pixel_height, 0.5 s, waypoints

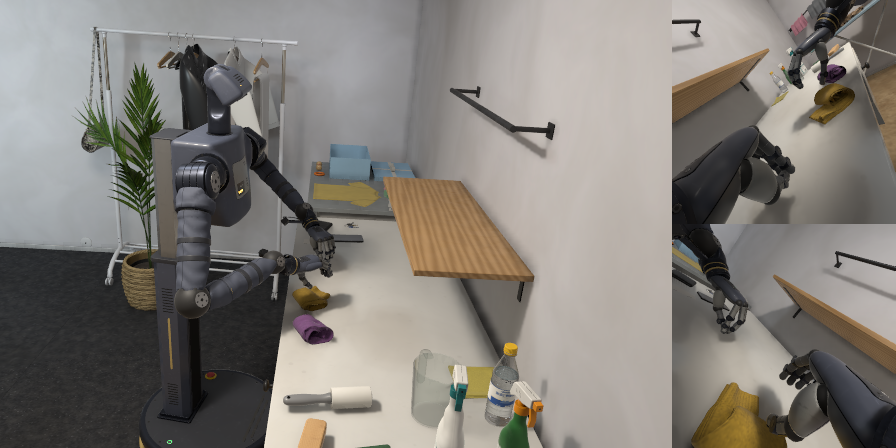R -13 847 1730, 39 86 33, 65 -51 56, 50, tips 15 14 124, 21 80 125, 4 79 126, -12 80 122, -28 82 110. L 1 886 1967, 21 92 -33, -50 39 77, 0, tips 10 -42 121, 21 -48 125, 4 -51 126, -13 -51 122, -27 -53 109. Base. Camera 1042, 2 35 94, 100 -6 0

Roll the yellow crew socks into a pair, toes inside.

R304283195515512481503t500498500i500502500m500502500r500502500l501502500 L321260156500500500500t499500500i500501499m501502499r500500500 B500500500
